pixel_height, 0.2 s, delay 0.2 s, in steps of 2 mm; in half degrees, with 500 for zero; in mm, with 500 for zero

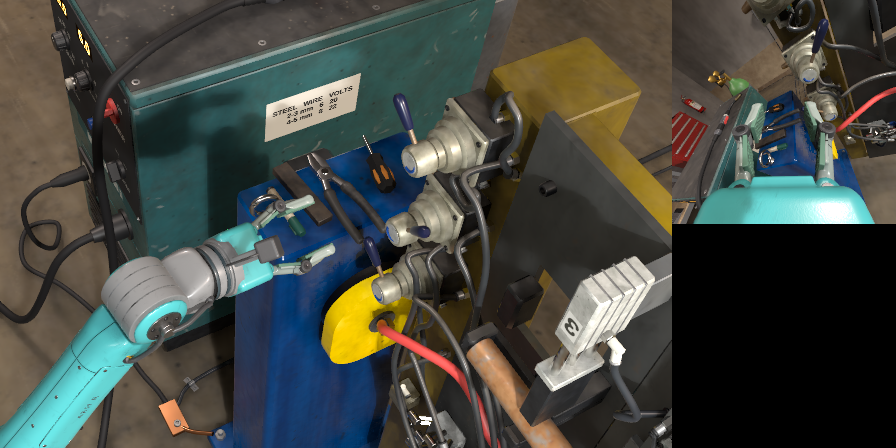R 55 927 712, 77 18 61, 45 52 -73, 52. Camera 1977, 7 79 61, 100 -9 0

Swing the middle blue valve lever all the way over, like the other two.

R346255531523517492500
